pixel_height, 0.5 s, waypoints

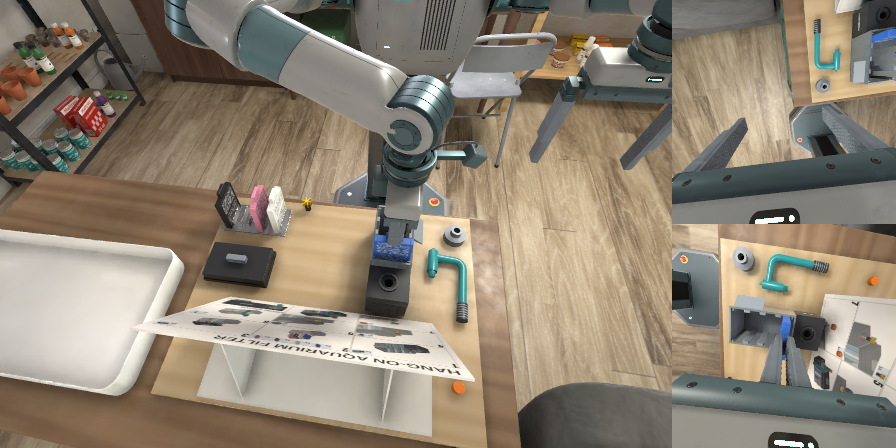R 81 522 331, 0 100 0, -17 0 -99, 7. L 378 413 403, 0 100 0, -99 0 16, 128. Base. Camera 696, -4 82 57, 100 5 0

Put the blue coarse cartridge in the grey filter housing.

R392249121500499500494 L581155283500500500500 B500500500
